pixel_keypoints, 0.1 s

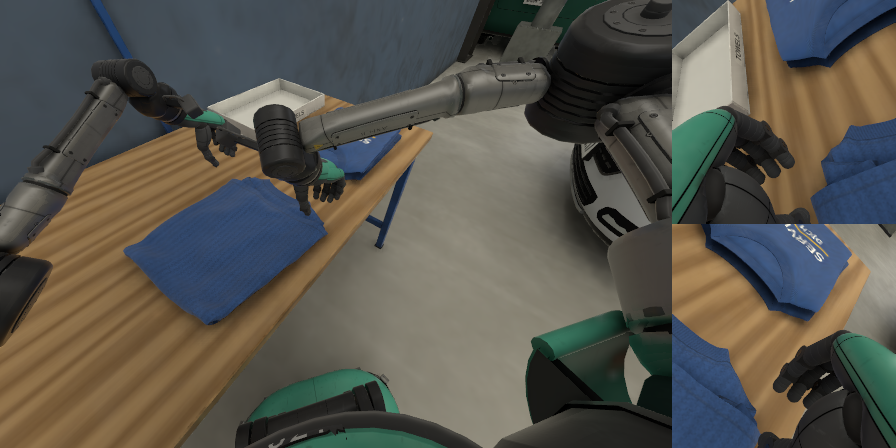R -48 -46 476, -6 64 77, 40 -69 60, 35, tips 15 22 124, 21 73 126, 4 72 125, -13 73 121, -28 75 109. L -283 -169 559, -6 64 77, -42 68 -60, 35, tips 15 -22 124, 21 -72 125, 4 -72 125, -13 -73 122, -28 -75 109. Base. Head -15 42. Camera 448, 4 -62 -78

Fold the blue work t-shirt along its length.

R484407542477487538489466527t500500500i500500500m500500500r500500500l500500500 L374336542382414536398398533t500500500i500500500m500500500r500500500l500500500 B500500500
